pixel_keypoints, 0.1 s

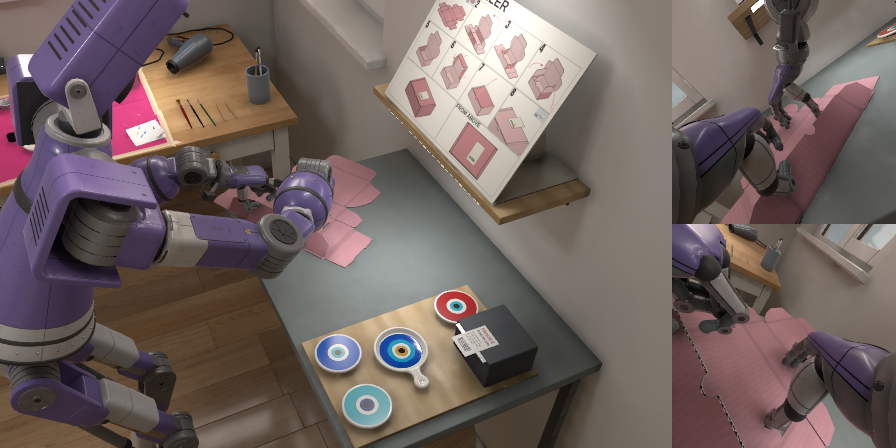R -48 -35 1658, 1 74 67, 13 -66 73, 78, tips 14 0 124, 21 91 125, 3 96 125, -12 94 122. L -176 -49 1640, 28 64 72, -87 48 -9, 8, tips 18 -30 105, 19 -62 103, 6 -44 68, -10 -40 60. Base. Camera 1891, 0 -75 -66

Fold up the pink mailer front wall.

R479428503477501506482469500t501504501i500499501m501497501r500500500 L407423494421477494429471494t500495499i500503501m500500498r500499498 B500500500
